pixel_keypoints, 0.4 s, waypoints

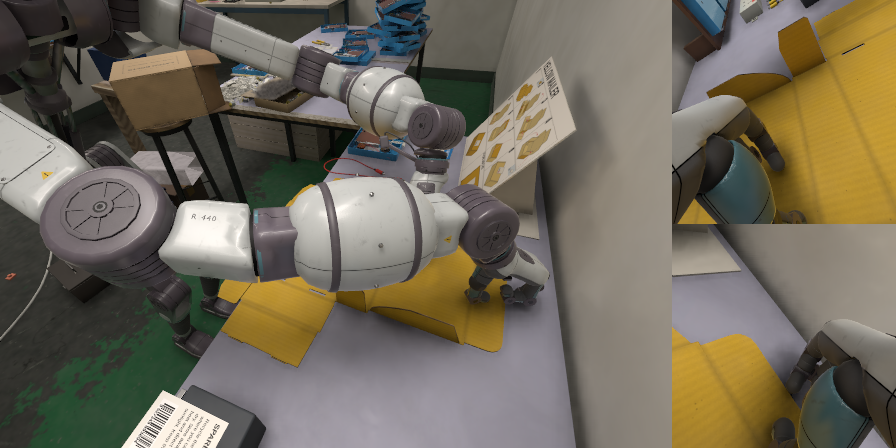R 309 150 585, 0 77 64, 100 -2 3, 18, tips 24 32 133, 25 86 136, 9 54 93. L 167 44 681, 7 66 75, 18 -75 64, 31, tips 23 -22 152, 24 -89 147, 9 -56 78. Base. Camera 533, -5 -72 -70

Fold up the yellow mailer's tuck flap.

R681553507648616507663616507t500500500i500496500m500500499 L578483530572523527571551521t499497500i499497501m500501501 B499500500
